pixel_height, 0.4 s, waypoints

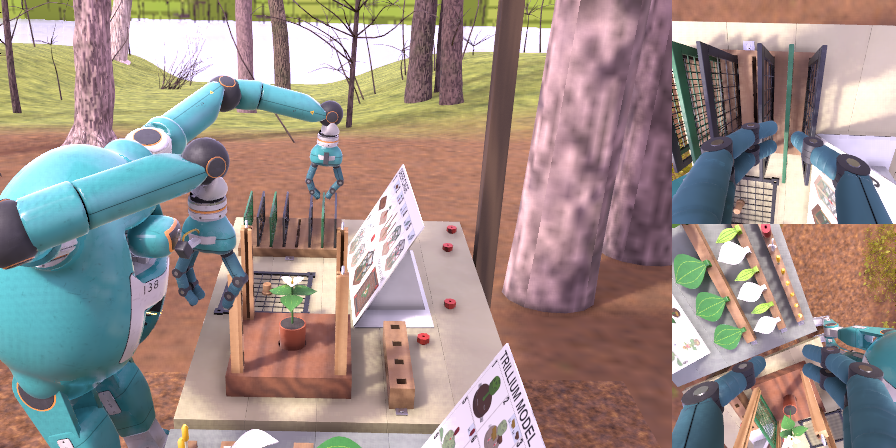R -191 630 1124, 0 100 0, -94 0 35, 40, tips 0 -29 145, 12 28 146, -12 28 147. L -21 822 2081, -7 100 0, 100 7 -1, 14, tips 0 16 145, 12 -15 146, -12 -15 146. Base. Camera 974, 1 40 92, 100 -2 0

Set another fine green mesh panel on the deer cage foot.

R211296345500500500499t500500500i500499500m500500500 L322203118500500500501t500500500i500500500m500500500 B500500500
